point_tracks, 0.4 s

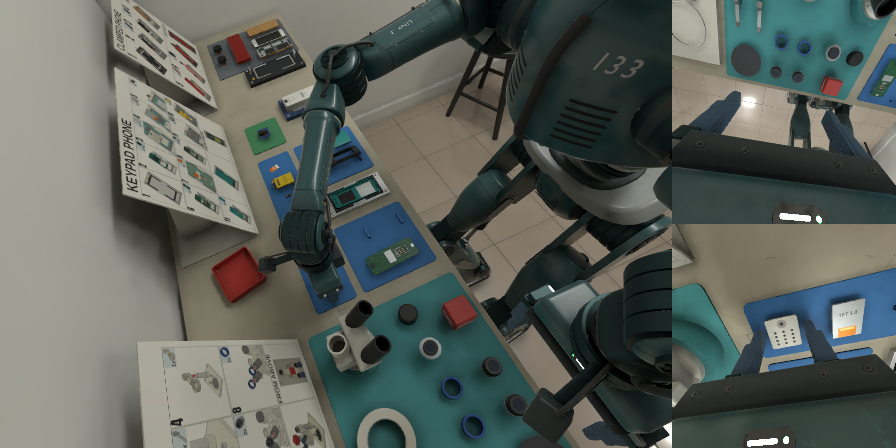R -18 121 695, 15 52 84, -39 -75 54, 53. L 240 161 374, 15 52 84, -37 -76 54, 110. Base. Camera 665, -15 -52 -84
0: (314.6, 256.5, 0.595)
1: (333.2, 298.2, 0.676)
2: (319.8, 267.8, 0.715)
10: (612.3, 345.7, 0.274)
11: (515.4, 316.0, 0.409)
12: (601.1, 434.5, 0.339)
base: (0.000, 0.000, 0.000)

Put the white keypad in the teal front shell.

0: (314.4, 256.1, 0.593)
1: (331.7, 294.9, 0.678)
2: (320.9, 270.2, 0.710)
